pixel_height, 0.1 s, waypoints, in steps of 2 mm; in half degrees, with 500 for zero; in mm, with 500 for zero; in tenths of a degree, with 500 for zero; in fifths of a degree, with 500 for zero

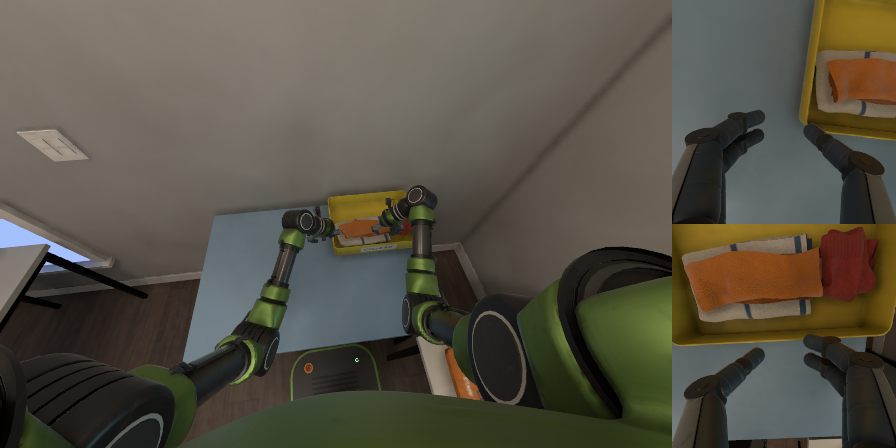R 200 771 479, -1 99 13, 99 -1 16, 42, tips 0 -30 146, 12 29 147, -12 29 147. L -51 772 455, -3 96 27, 99 -2 16, 42, tips 0 30 146, 12 -29 147, -12 -29 147. Base. Head -8 56. Camera 1712, 0 83 56, 100 0 0

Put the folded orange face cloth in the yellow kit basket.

R374249473493501500501t500499500i500500500m500500500 L297250472490501500501t500501500i500499500m500500500 B500500500 E497498
